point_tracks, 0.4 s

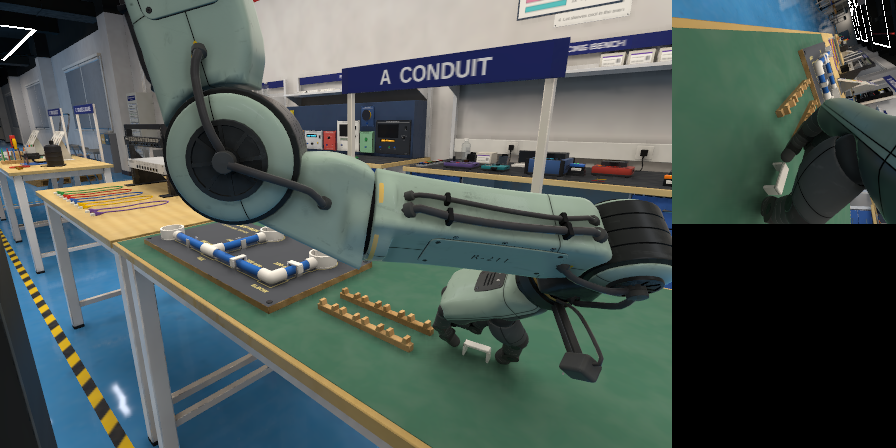R 204 176 537, 26 71 65, -83 -18 53, 31, tips 19 22 148, 20 91 150, 7 53 89, -13 48 79. Camera 337, -1 -96 -27
0: (474.8, 295.9, 0.459)
1: (494.7, 351.1, 0.523)
2: (458.7, 338.7, 0.550)
3: (0.019, 0.022, 0.148)
4: (0.020, 0.091, 0.150)
5: (0.007, 0.053, 0.089)
6: (-0.013, 0.048, 0.079)

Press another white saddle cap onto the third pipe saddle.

0: (474.6, 295.7, 0.459)
1: (492.2, 350.2, 0.525)
2: (461.0, 339.4, 0.548)
3: (0.019, 0.026, 0.148)
4: (0.020, 0.086, 0.150)
